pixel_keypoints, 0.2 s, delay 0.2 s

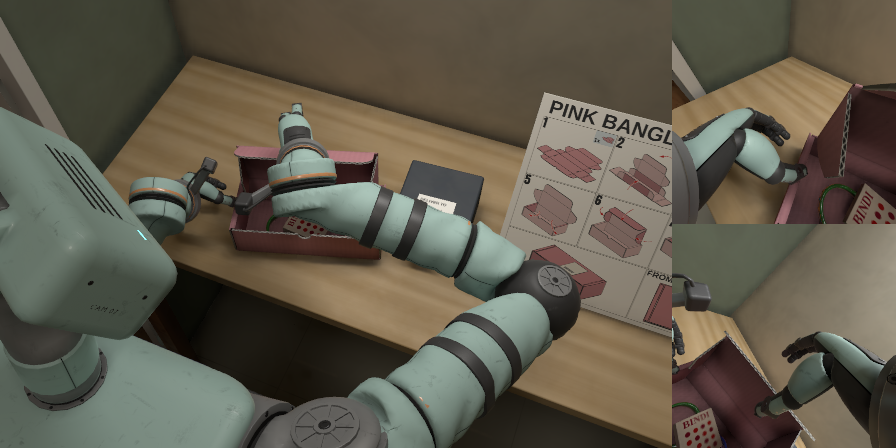R -57 -104 975, 2 17 98, -11 -98 17, 70, tips 12 -2 105, 18 80 105, 3 81 105. L -177 -47 1125, 67 16 72, 61 43 -67, 40, tips 15 -13 104, 18 -66 105, 4 -66 105. Base. Camera 1743, -5 -55 -83

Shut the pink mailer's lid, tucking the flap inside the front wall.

R448277538459392512453320533m500500499 L331436505399468511385451501t485493498i500500500 B500500500
